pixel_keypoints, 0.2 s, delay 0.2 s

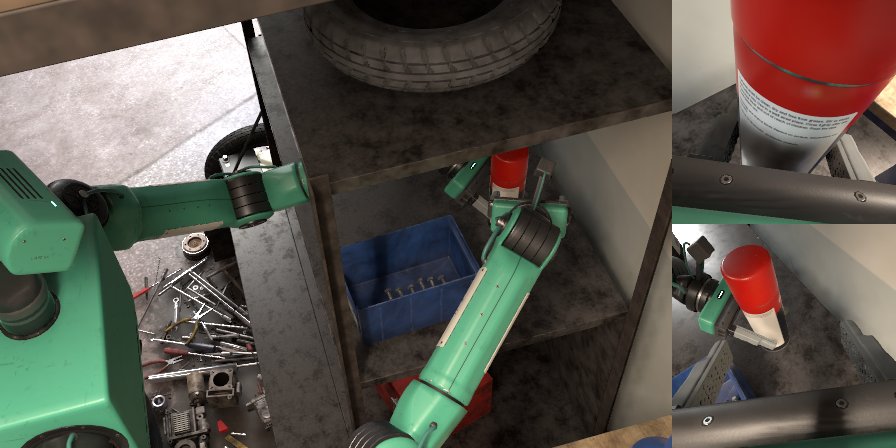R 319 -38 1386, 22 -28 93, 98 8 -20, 95. L 333 -32 1589, 78 63 -5, -56 66 -50, 65. Camera 1343, -10 -65 -75

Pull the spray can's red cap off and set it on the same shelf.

R690494499 L644449477679536475701499470
